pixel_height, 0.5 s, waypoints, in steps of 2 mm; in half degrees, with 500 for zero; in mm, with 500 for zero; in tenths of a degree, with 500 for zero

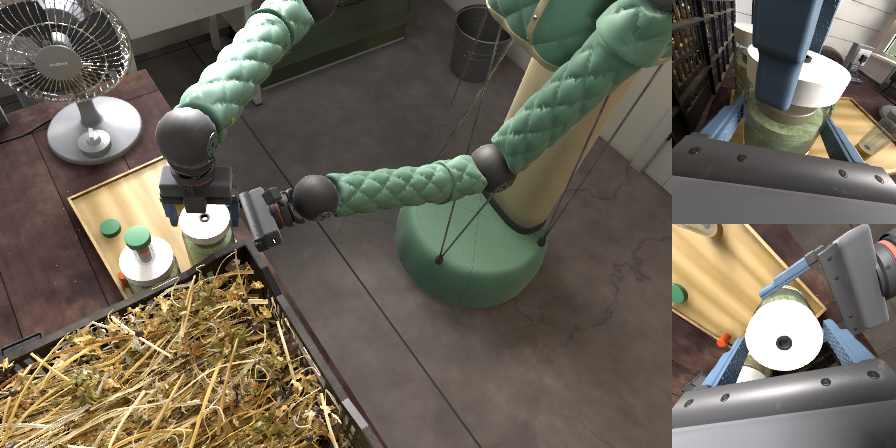R -181 826 569, 0 100 0, 100 0 4, 96. L -177 887 570, -92 18 -35, -35 0 94, 91. Base. Camera 1771, 5 82 57, 100 -6 0

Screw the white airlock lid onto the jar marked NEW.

R204218472500468500498 L211236442500500500487 B500500500
